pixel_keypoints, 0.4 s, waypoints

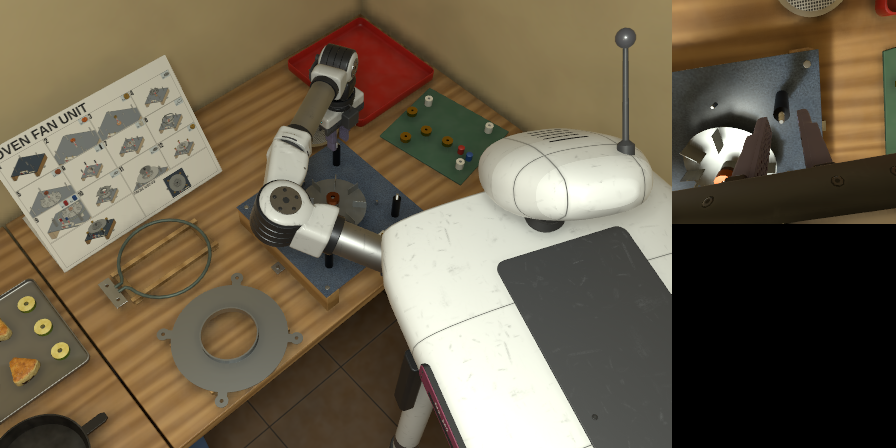R 4 -184 1536, 0 56 83, 69 -60 40, 28. Base. Camera 1311, 0 -56 -83

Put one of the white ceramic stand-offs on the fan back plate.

R535295487524363488542346487 B500500500
